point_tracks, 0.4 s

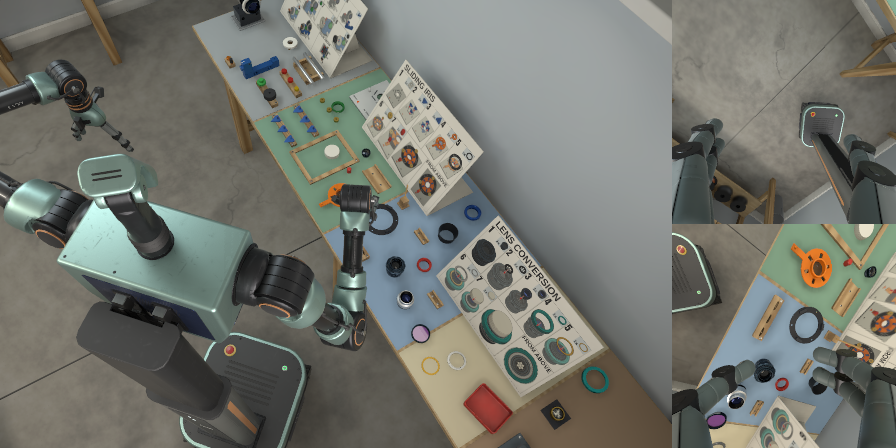R 80 -8 1501, 14 22 96, 41 -90 15, 59, tips 0 -39 138, 12 38 139, -12 38 139. L -635 -229 1443, -1 47 88, 95 27 -13, 126, tips 0 75 145, 12 -74 147, -12 -74 147. Base. Camera 1535, 1 -47 -88
0: (359.2, 209.7, 1.385)
1: (357.4, 232.7, 1.495)
2: (368.7, 207.8, 1.507)
3: (0.000, -0.039, 0.138)
4: (0.012, 0.038, 0.139)
5: (-0.012, 0.038, 0.139)
10: (85.0, 110.6, 1.337)
11: (127.0, 146.1, 1.433)
12: (79.2, 132.7, 1.453)
13: (0.000, 0.075, 0.145)
14: (0.012, -0.074, 0.147)
15: (-0.012, -0.074, 0.147)
base: (0.000, 0.000, 0.000)

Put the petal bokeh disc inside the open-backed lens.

0: (360.2, 209.9, 1.386)
1: (358.2, 232.9, 1.496)
2: (369.5, 207.9, 1.508)
10: (85.9, 110.5, 1.336)
11: (127.7, 146.1, 1.433)
12: (79.8, 132.7, 1.451)
base: (-0.003, 0.012, 0.037)
